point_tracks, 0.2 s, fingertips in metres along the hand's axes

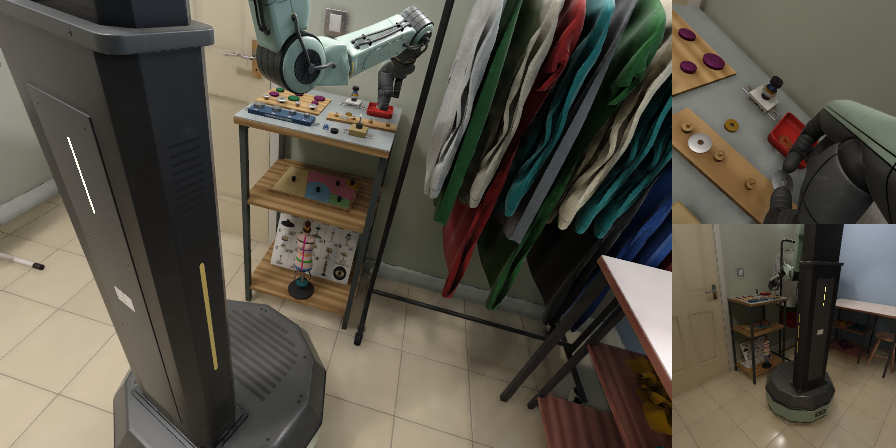R 133 -341 1034, -12 79 60, 3 -60 80, 10, tips 22 35 129, 24 75 131, 8 55 76, -14 52 67. Base. Camera 1209, 13 -79 -60
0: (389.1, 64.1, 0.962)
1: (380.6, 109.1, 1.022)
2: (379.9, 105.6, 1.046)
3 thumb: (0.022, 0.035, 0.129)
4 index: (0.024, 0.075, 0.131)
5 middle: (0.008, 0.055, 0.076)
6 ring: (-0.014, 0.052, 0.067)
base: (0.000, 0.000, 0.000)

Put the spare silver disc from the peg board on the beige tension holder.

0: (385.3, 56.3, 0.930)
1: (376.1, 102.6, 0.993)
2: (376.3, 100.5, 1.009)
3 thumb: (0.022, 0.042, 0.126)
4 index: (0.025, 0.067, 0.127)
